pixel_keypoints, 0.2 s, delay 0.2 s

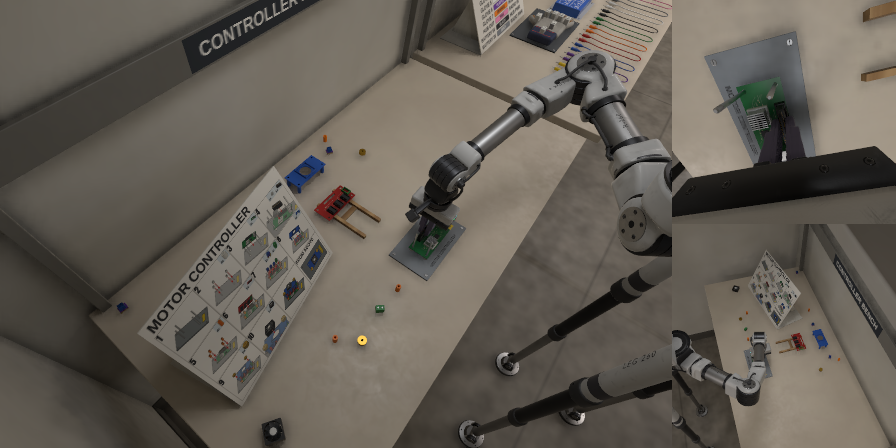R 238 14 1033, -3 56 83, -78 -54 33, 7. Base. Camera 900, 2 -56 -83

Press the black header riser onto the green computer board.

R598470510590513510583506508 B500500500
